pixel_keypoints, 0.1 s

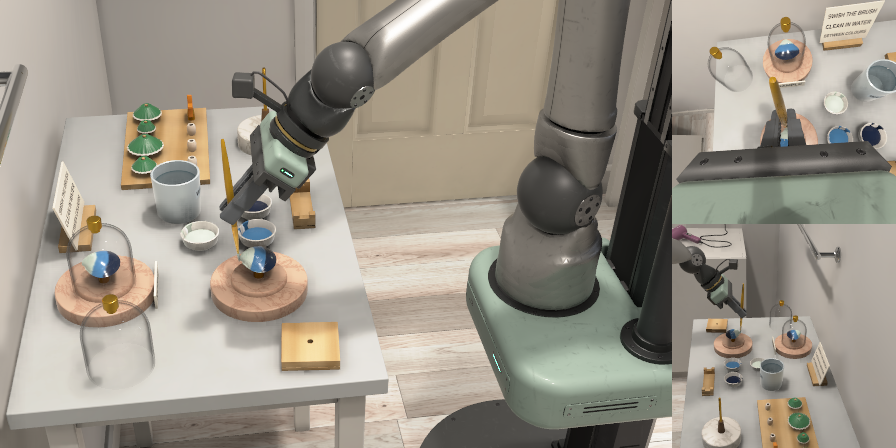R -130 -18 1139, -63 68 38, -12 -57 81, 8. Camera 777, 1 -82 -58

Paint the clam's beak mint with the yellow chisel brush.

R454370504396479507395466501
